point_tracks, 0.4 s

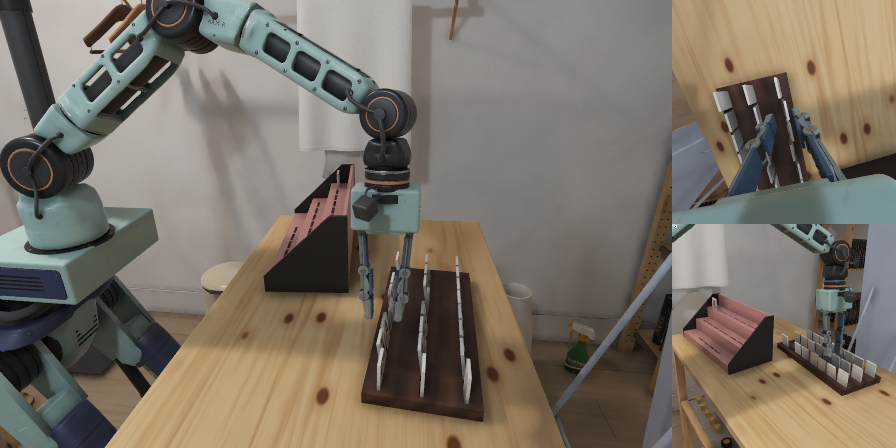R 72 122 647, 0 97 26, -98 -4 18, 31. Base. Camera 482, -3 -92 -38
0: (384.7, 227.2, 0.616)
1: (399.4, 304.4, 0.642)
2: (365.9, 301.8, 0.651)
base: (0.000, 0.000, 0.000)

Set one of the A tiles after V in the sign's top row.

0: (384.6, 243.7, 0.620)
1: (399.7, 320.1, 0.645)
2: (366.5, 316.8, 0.656)
